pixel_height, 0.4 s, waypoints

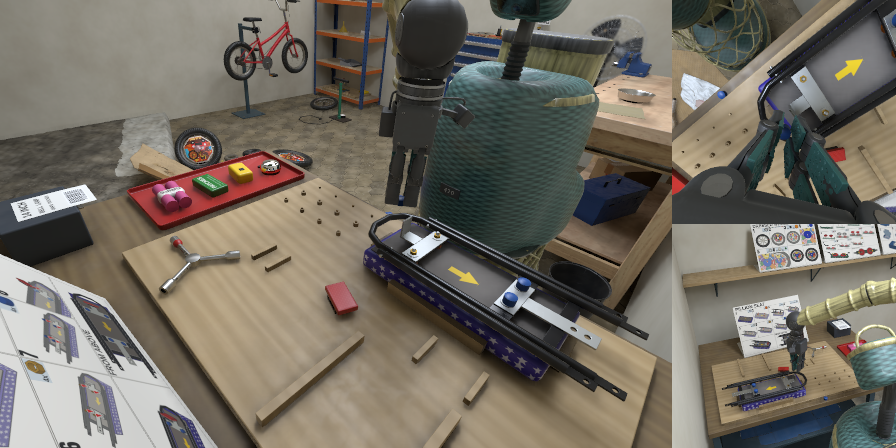R 121 272 502, 0 100 1, -17 1 -99, 13. Camera 415, 3 56 83, 100 -5 0

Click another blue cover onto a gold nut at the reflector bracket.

R433205129500498499497
